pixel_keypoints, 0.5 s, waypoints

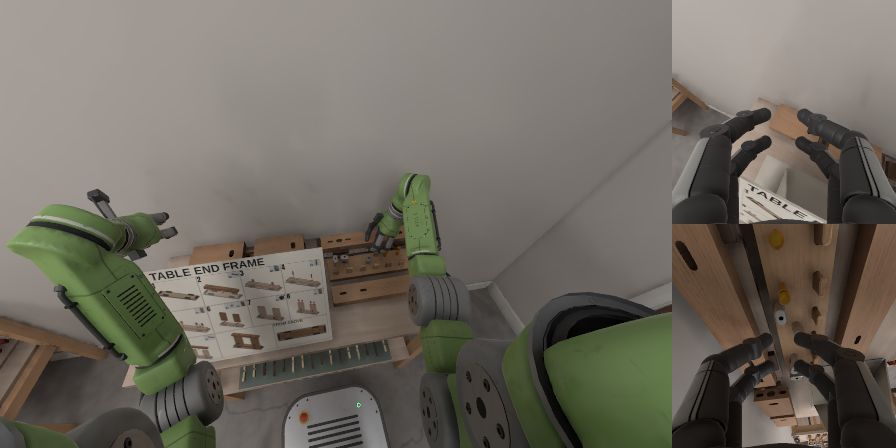R 131 70 785, -34 67 66, 5 71 -70, 23, tips 18 -20 146, 18 19 146, -18 19 146, -18 -20 147. L -432 22 526, -35 1 94, 84 -45 32, 29, tips 18 22 147, 18 -22 147, -18 -22 147, -18 22 147. Base. Camera 1589, 0 -66 -75

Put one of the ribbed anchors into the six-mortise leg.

R555498511535522511540540505t500500500i500500500m500500500r500500500 L290516501326507499307519503i500500500m500500500r500500500 B500500500
